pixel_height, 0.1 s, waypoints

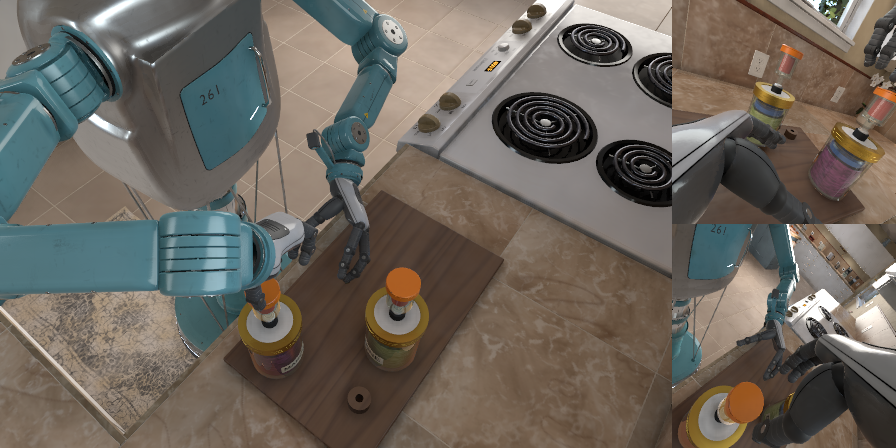R -75 550 324, 0 100 -2, 51 2 86, 67, tips 15 6 125, 21 88 125, 4 87 125. L -29 714 463, -60 42 -68, -75 0 66, 96, tips 15 12 123, 21 -101 126, 4 -106 125. Base. Camera 810, 0 80 59, 100 1 0

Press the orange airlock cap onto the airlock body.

R341267280500500500501t499500500i500500500m500500500 L320254095500498500500t500499501i500496499m500500501 B501499500
